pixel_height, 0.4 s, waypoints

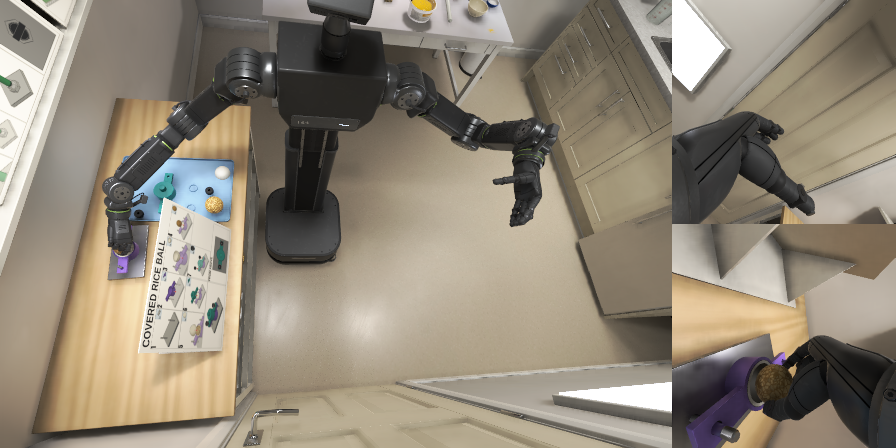R -542 1084 326, -48 84 -25, 46 0 -89, 30, tips 12 10 105, 12 67 105, 5 37 59, -8 35 52, -18 33 48. L 466 558 306, -85 2 -52, -51 -20 83, 81, tips 13 10 103, 18 -89 104, 3 -89 105, -11 -90 102, -24 -88 86. Base. Camera 1161, 14 92 38, 99 -15 0

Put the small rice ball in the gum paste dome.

R123246058500500500485t500504500i500497500m500500500r500500500l500500500 L508200603500500500500 B500500500
